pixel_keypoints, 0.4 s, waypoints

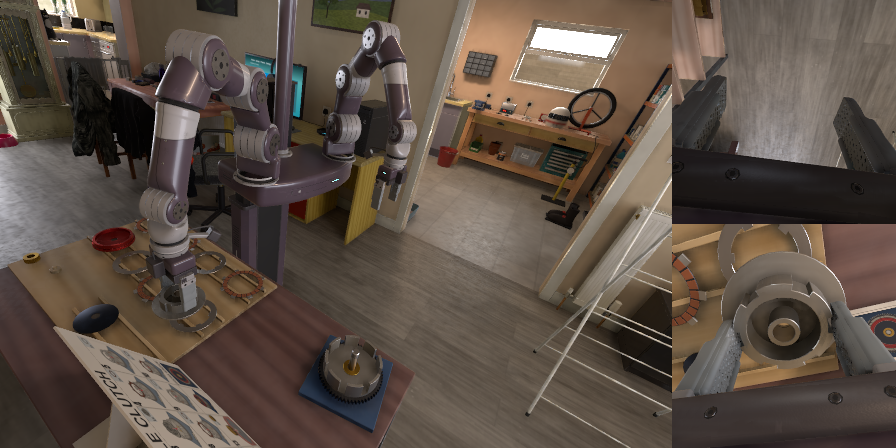R -353 155 694, -15 85 51, 78 42 -47, 77. L 157 -75 1004, -15 85 51, 65 -31 70, 94. Base. Camera 665, 15 -85 -51

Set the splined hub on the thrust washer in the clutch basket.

R403558464390609460419637477 L556412500556457500537471500 B500500500
